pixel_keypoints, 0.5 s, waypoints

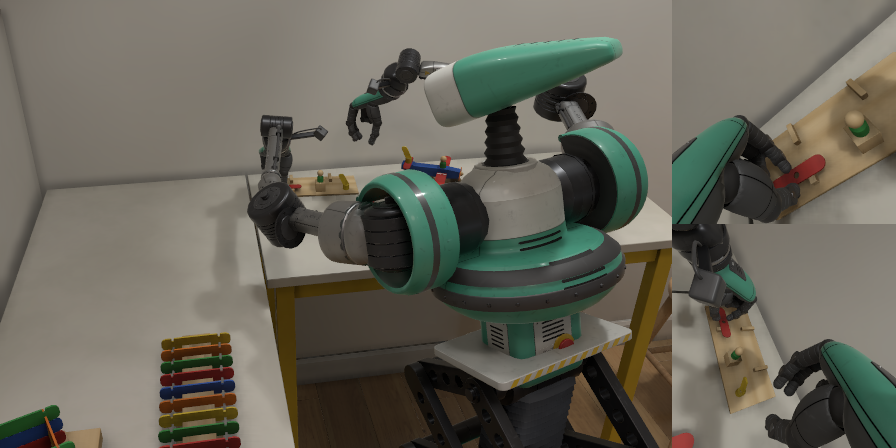R 68 -209 1729, -1 87 50, -77 -33 55, 27, tips 15 26 124, 23 68 125, 6 68 125, -10 40 66, -21 39 60. L -132 -101 1791, -2 87 50, 11 50 -86, 4, tips 15 -33 124, 16 -61 125, 7 -44 67, -9 -40 59, -21 -39 54. Base. Camera 828, 1 -87 -50

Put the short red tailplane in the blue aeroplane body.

R529299500534372501521367499t500500500i500500500m500500500r500500500l500500500 L446361495447431497446426493t501493498i501507498m500499498r500500499l500498499 B500500500
